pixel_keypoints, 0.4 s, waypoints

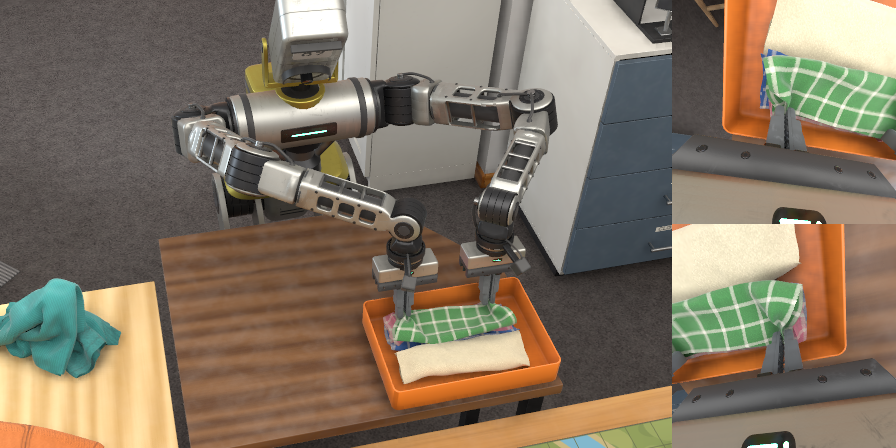R 125 160 1790, 1 81 59, -97 15 -19, 4. L 288 138 1821, 0 81 58, -97 14 -19, 3. Base. Camera 2164, 2 -74 -67

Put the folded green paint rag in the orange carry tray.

R568556503571629503561631504 L654537502644612504652609503 B500500500
